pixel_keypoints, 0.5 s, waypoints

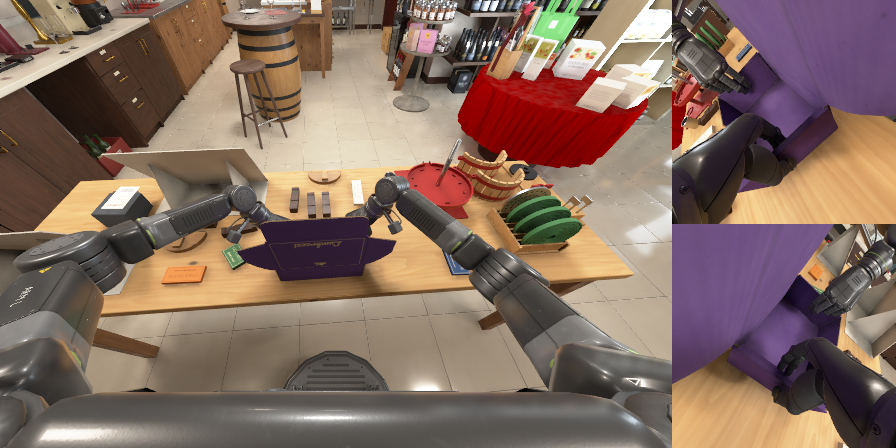R 69 60 721, 13 61 78, -98 17 3, 25, tips 16 30 123, 23 70 125, 6 70 125, -10 40 63, -21 40 57. L -173 78 724, -12 60 79, -99 -14 -4, 3, tips 18 -35 124, 22 -54 124, 8 -53 123, -10 -44 55, -22 -42 51. Base. Head 0 52. Camera 1464, 0 -62 -78

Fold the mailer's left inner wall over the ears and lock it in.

R518492502524524502516527501t500505499i500494499m500494500r500500500l500500500 L443502503443534503449535502t503459477i497517492m497515491r500501501l501500499 B500500500
